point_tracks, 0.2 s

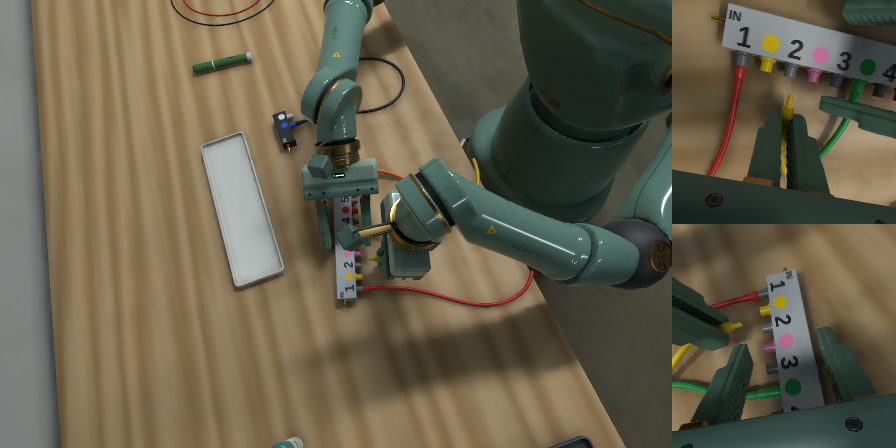R 17 23 683, 11 95 30, -99 9 9, 52. L 75 51 666, -16 38 91, -4 -93 37, 6. Camera 676, -11 -37 -92
0: (337.7, 162.4, 0.647)
1: (368.9, 236.0, 0.679)
2: (323.4, 239.9, 0.686)
10: (408.8, 227.9, 0.556)
11: (383.5, 248.3, 0.671)
12: (384.9, 264.7, 0.661)

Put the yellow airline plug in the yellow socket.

0: (338.8, 173.2, 0.643)
1: (369.6, 247.0, 0.675)
2: (323.8, 250.5, 0.681)
10: (410.0, 239.6, 0.552)
11: (384.3, 260.4, 0.665)
12: (385.4, 273.3, 0.658)
